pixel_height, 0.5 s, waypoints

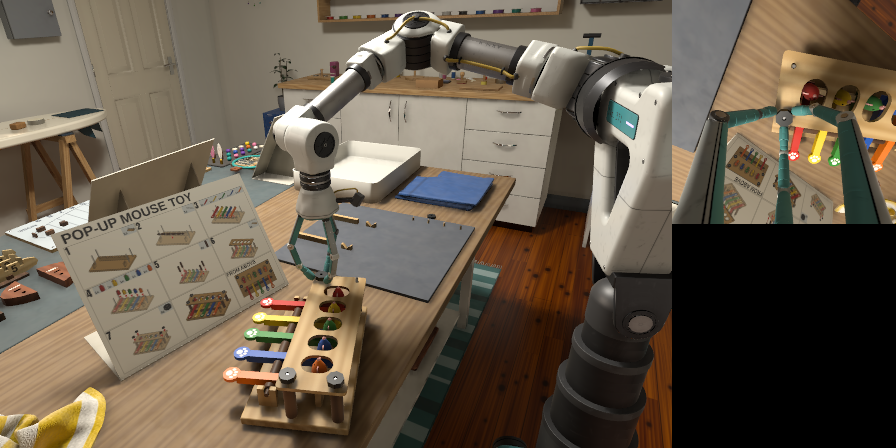R -51 504 797, 0 100 0, -49 0 -87, 27, tips 0 -19 199, 17 10 199, -18 10 200. Base. Camera 612, -2 44 90, 100 4 0

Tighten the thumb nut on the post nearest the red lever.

R320273110501357500509t500495500i504502500m496502500 B500500500
